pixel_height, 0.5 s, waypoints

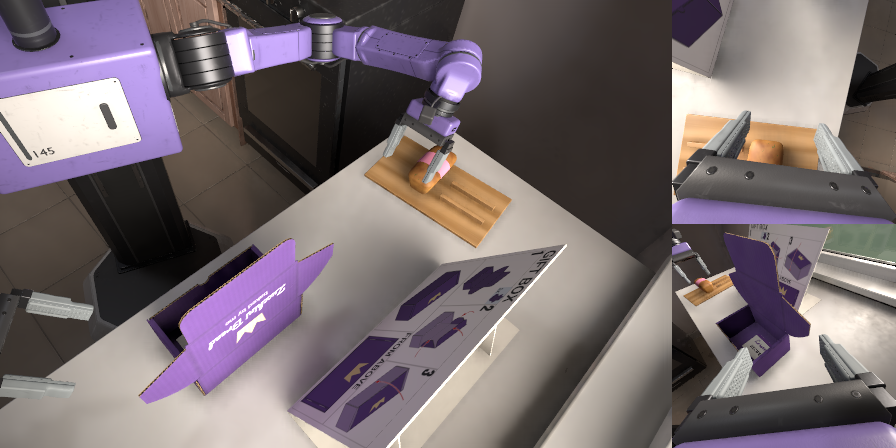R -293 605 203, 86 50 5, 10 -8 -99, 94. L 202 708 639, -28 90 -32, -75 0 66, 89. Base. Camera 828, 6 83 56, 100 -7 0

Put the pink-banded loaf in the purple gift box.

R071347222 L445140115501497499500 B500500500
